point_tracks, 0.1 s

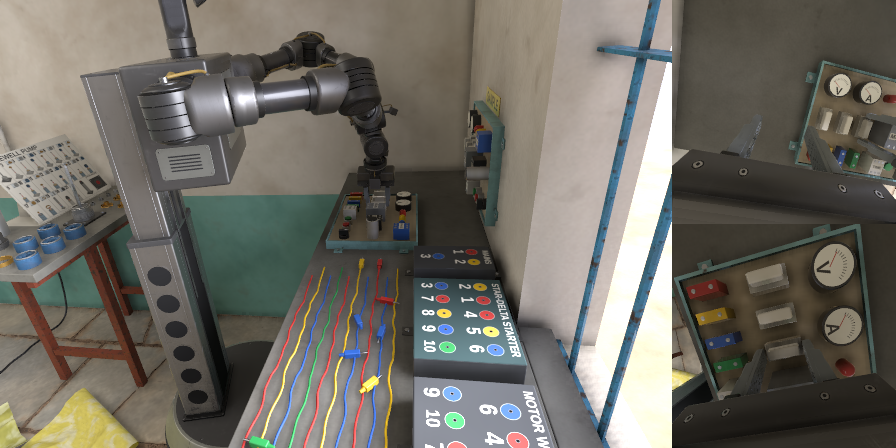R 133 -70 1289, 11 79 61, 98 1 -20, 51. L 150 -242 1424, 28 88 38, -17 44 -88, 60. Base. Camera 555, -8 -90 -43
0: (374.6, 168.2, 1.216)
1: (365.6, 200.9, 1.296)
2: (387.9, 200.8, 1.282)
10: (369.3, 121.0, 1.378)
11: (376.9, 157.7, 1.388)
12: (378.7, 151.1, 1.459)
base: (0.000, 0.000, 0.000)

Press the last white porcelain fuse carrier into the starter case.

0: (373.9, 161.2, 1.203)
1: (364.8, 194.7, 1.283)
2: (387.3, 194.6, 1.269)
10: (369.3, 121.0, 1.377)
11: (376.8, 157.7, 1.388)
12: (378.7, 151.1, 1.458)
